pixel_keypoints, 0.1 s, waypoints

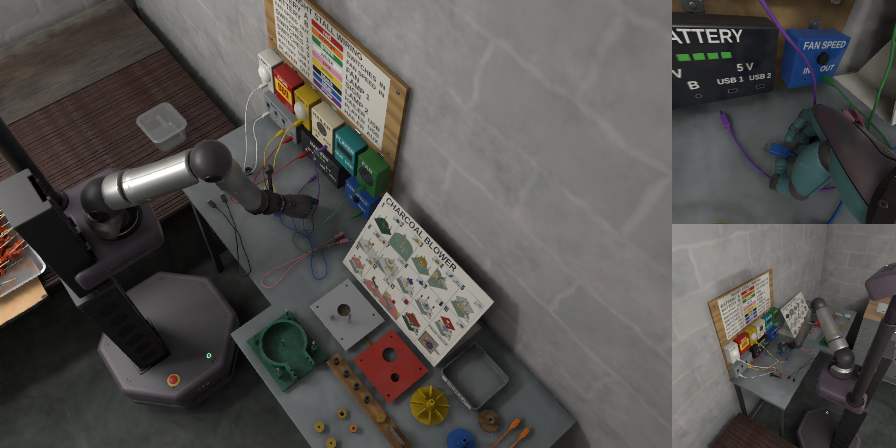R -110 -70 1904, 7 3 100, 100 5 -7, 14, tips 17 27 106, 17 67 108, 6 43 74, -10 40 66, -22 39 60. Base. Camera 1634, 1 -50 -87

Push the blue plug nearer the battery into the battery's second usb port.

R464465509465468509472469509t500499500i500500500m500500500r500500499l500500499 B500500500
